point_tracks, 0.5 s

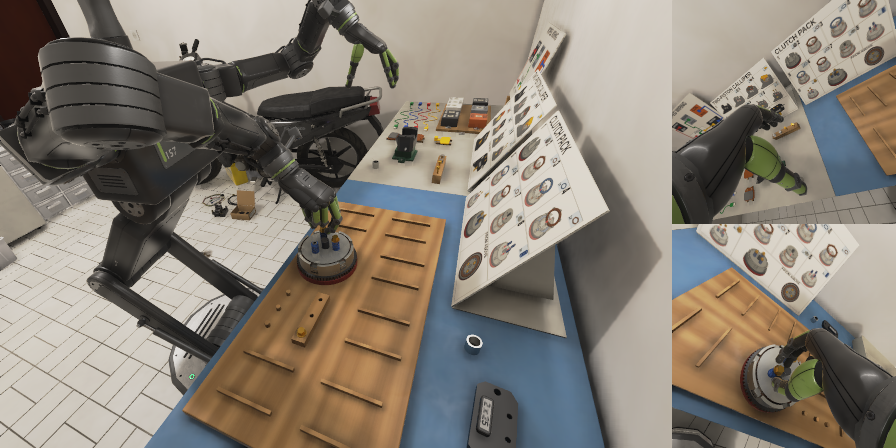R -33 2 669, 7 80 59, 92 18 -36, 22, tips 15 28 124, 24 65 125, 6 66 125, -10 40 66, -21 39 59. L 92 -374 800, 6 80 60, -97 -9 23, 96, tips 15 12 123, 21 -106 124, 4 -106 125, -13 -107 122, -28 -104 102. Base. Camera 505, -7 -80 -60
0: (314.0, 175.6, 0.597)
1: (311.8, 222.2, 0.676)
2: (328.9, 225.7, 0.661)
3: (0.015, 0.028, 0.124)
4: (0.024, 0.065, 0.125)
5: (0.006, 0.066, 0.125)
6: (-0.010, 0.040, 0.066)
7: (-0.021, 0.039, 0.059)
10: (369.7, 28.7, 0.728)
11: (348.1, 82.5, 0.813)
12: (391.6, 82.0, 0.787)
13: (0.015, 0.012, 0.123)
14: (0.021, -0.106, 0.124)
15: (0.004, -0.106, 0.125)
16: (-0.013, -0.107, 0.122)
17: (-0.028, -0.104, 0.102)
base: (0.000, 0.000, 0.000)

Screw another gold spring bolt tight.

0: (313.8, 176.3, 0.595)
1: (310.7, 226.5, 0.664)
2: (329.6, 222.5, 0.670)
5: (0.006, 0.065, 0.125)
6: (-0.010, 0.040, 0.065)
10: (369.5, 28.8, 0.727)
11: (348.0, 82.6, 0.813)
12: (391.5, 82.0, 0.786)
